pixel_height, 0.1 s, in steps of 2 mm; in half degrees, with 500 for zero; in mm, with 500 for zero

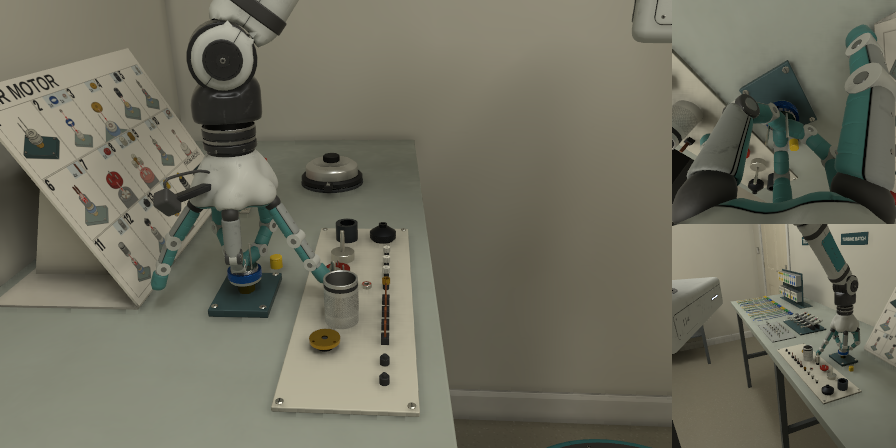R -125 321 629, -1 100 0, -3 0 100, 0, tips 0 -4 130, 94 -31 143, 3 5 131, -7 3 130, -99 -32 141. Camera 1212, -1 39 92, 100 3 0

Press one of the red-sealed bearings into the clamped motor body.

R245277438500500498515t500521480i496502502m487482482r516485482l499500499
